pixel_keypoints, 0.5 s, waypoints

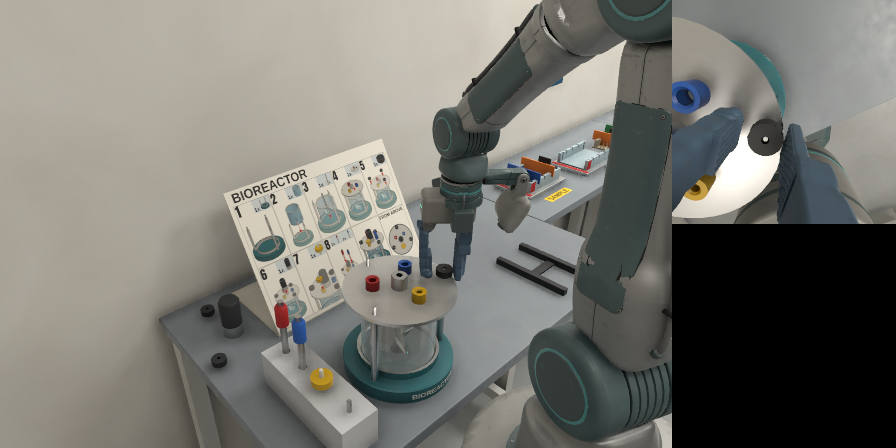R 201 78 882, 4 87 49, 100 -1 -7, 36. Base. Camera 698, -4 -87 -49

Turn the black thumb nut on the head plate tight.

R619473502598567499630564505 B500500500
